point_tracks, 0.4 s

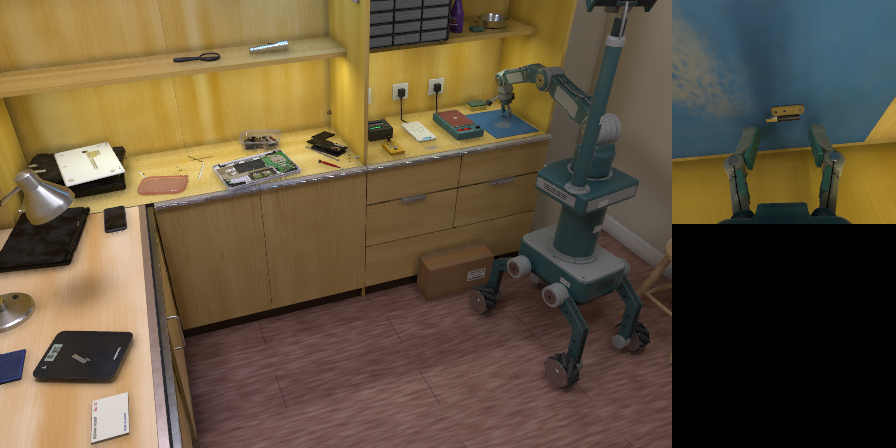R 863 -560 2812, 25 72 65, -32 -57 76, 44. Base. Camera 1141, -2 -83 -56
0: (504.2, 91.6, 2.734)
1: (509.1, 114.9, 2.788)
2: (502.1, 109.6, 2.836)
base: (0.000, 0.000, 0.000)

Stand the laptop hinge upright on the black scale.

0: (503.7, 92.9, 2.737)
1: (508.5, 116.1, 2.791)
2: (501.6, 110.9, 2.839)
